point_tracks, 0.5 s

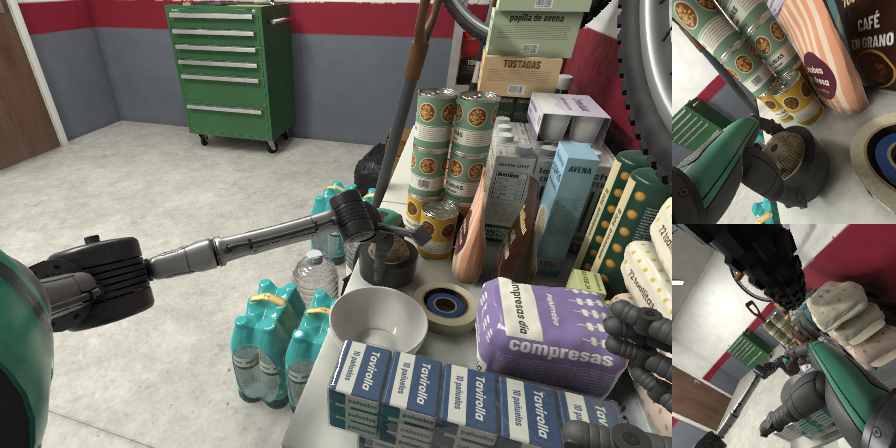R 172 91 249, -75 -25 62, 66 -39 64, 96, tips 15 -12 123, 21 106 124, 4 106 125, -13 107 122, -28 104 102. L 102 60 785, 11 71 70, -42 67 -61, 96, tips 15 8 124, 24 -101 125, 7 -104 125, -10 -40 66, -22 -39 60. Camera 507, 0 -85 -52
0: (930.7, 498.8, 0.175)
1: (587.2, 437.8, 0.212)
2: (627.9, 318.7, 0.287)
3: (0.015, -0.012, 0.123)
4: (0.021, 0.106, 0.124)
5: (0.004, 0.106, 0.125)
6: (-0.013, 0.107, 0.122)
7: (-0.028, 0.104, 0.102)
10: (385.5, 208.8, 0.701)
11: (376.4, 275.5, 0.750)
12: (396.7, 233.2, 0.820)
13: (0.015, 0.008, 0.124)
14: (0.024, -0.101, 0.125)
15: (0.007, -0.104, 0.125)
16: (-0.010, -0.040, 0.066)
17: (-0.022, -0.039, 0.060)

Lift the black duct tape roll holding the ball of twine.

0: (929.7, 498.9, 0.176)
1: (586.8, 437.8, 0.212)
2: (627.7, 318.9, 0.287)
10: (385.3, 208.9, 0.701)
11: (378.5, 270.8, 0.757)
12: (394.5, 237.4, 0.812)
13: (0.016, -0.015, 0.125)
14: (0.023, -0.089, 0.126)
15: (0.006, -0.092, 0.125)
16: (-0.010, -0.040, 0.064)
17: (-0.021, -0.040, 0.058)
